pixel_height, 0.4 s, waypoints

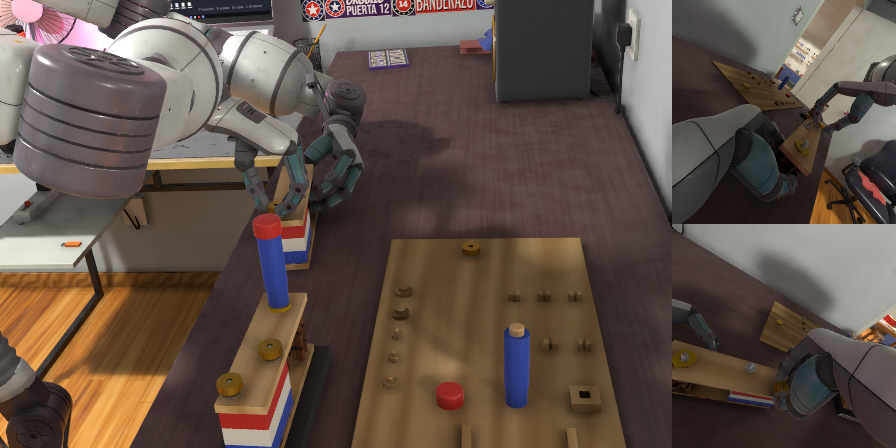R -144 522 1102, -2 100 1, 94 2 -33, 15, tips 22 38 153, 33 74 154, 9 73 154. L -114 590 1266, -68 38 -63, -68 -1 73, 39, tips 22 -27 153, 29 -85 154, 6 -88 154. Base. Camera 634, -4 46 89, 100 10 0

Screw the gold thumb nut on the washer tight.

R273199112497563500485t501510497i500495499m500494498 L302192044500501499486t500488498i501506499m500505498 B500499500
